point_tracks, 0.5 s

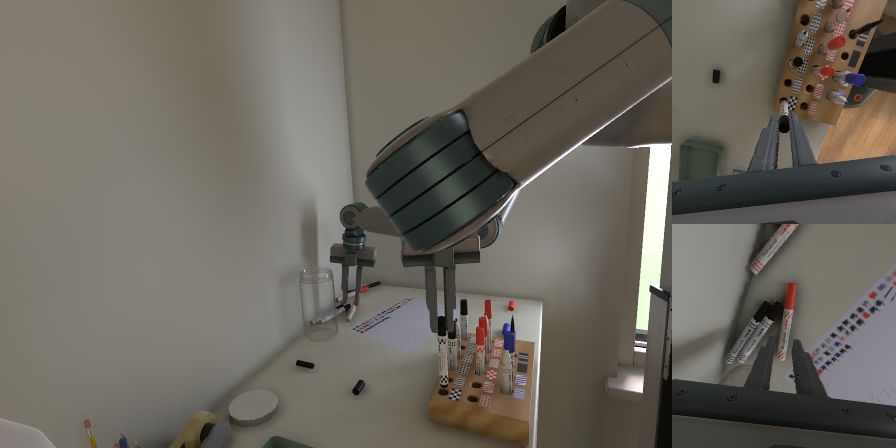R 45 227 1220, -4 97 23, 97 9 -22, 25. L 191 180 738, 8 98 20, 99 -7 -9, 15. Base. Camera 530, -8 -98 -21
0: (351.9, 260.9, 1.192)
1: (342.7, 298.1, 1.225)
2: (357.6, 300.0, 1.215)
10: (438.3, 259.2, 0.714)
11: (450.5, 322.3, 0.736)
12: (430.6, 323.2, 0.739)
base: (0.000, 0.000, 0.000)

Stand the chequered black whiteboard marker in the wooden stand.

0: (352.0, 270.0, 1.199)
1: (342.8, 306.7, 1.232)
2: (357.7, 308.7, 1.222)
10: (438.2, 272.8, 0.721)
11: (448.6, 335.0, 0.743)
12: (432.3, 335.7, 0.746)
